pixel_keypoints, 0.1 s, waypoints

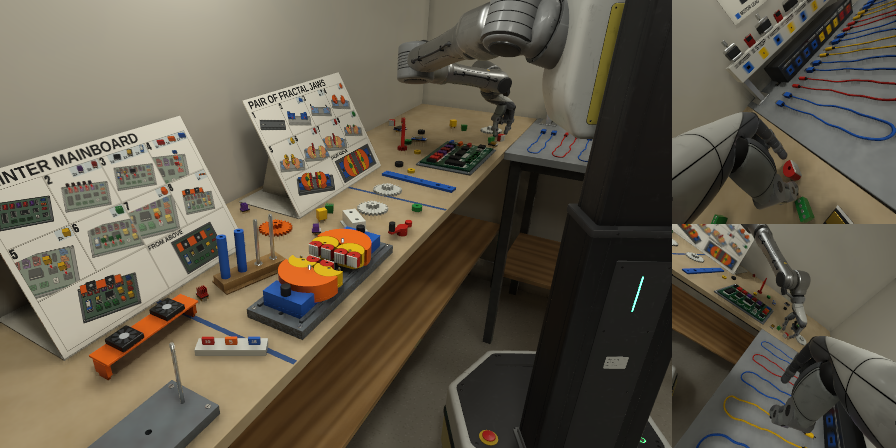R 871 -356 1478, 0 89 45, -81 -26 53, 21, tips 14 25 134, 16 77 135, 7 47 80, -11 44 71. L 569 -318 1737, 0 89 45, -80 27 -53, 22, tips 14 -24 134, 17 -77 136, 7 -47 80, -11 -44 71. Base. Camera 533, 0 -89 -45

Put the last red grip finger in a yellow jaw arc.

R805254500803320499785316502t500500500i500500500m500500500r500500500 L668313503660367504666364501t501496500i500506499m500500500r500500500 B500500500
